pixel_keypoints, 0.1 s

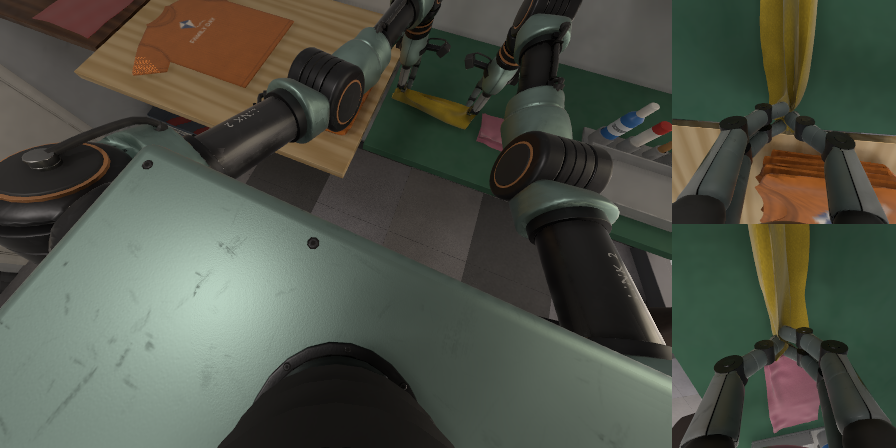R 379 -323 622, 6 19 98, 43 -89 15, 0, tips 0 -8 145, 12 3 146, -12 4 147. L 200 -405 648, 12 22 97, -43 89 -15, 0, tips 0 9 146, 12 -3 146, -12 -4 148. Base. Camera 563, 0 -31 -95

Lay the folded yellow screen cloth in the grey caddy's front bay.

R663270498t500525485i500482490m500479489 L577229500t500474485i500516491m500522487 B500500500
